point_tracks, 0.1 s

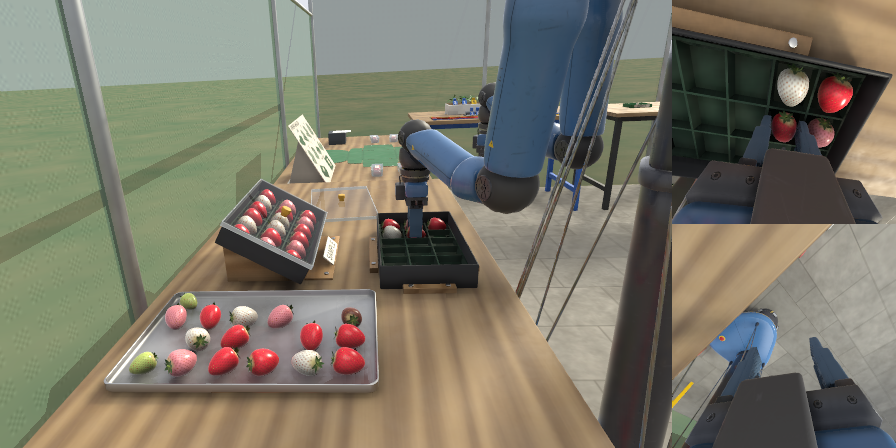R 448 -145 1325, 5 94 33, 55 -31 78, 71. L 191 12 1089, 5 94 33, 7 -34 94, 36. Base. Camera 421, -5 -94 -34
0: (489.5, 132.9, 1.284)
1: (482.5, 177.4, 1.289)
2: (491.3, 170.6, 1.360)
10: (414.2, 179.8, 1.049)
11: (412.6, 224.0, 1.116)
12: (414.9, 232.1, 1.063)
base: (0.000, 0.000, 0.000)

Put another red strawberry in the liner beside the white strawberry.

10: (414.2, 179.6, 1.049)
11: (412.5, 223.6, 1.117)
12: (414.9, 232.0, 1.062)
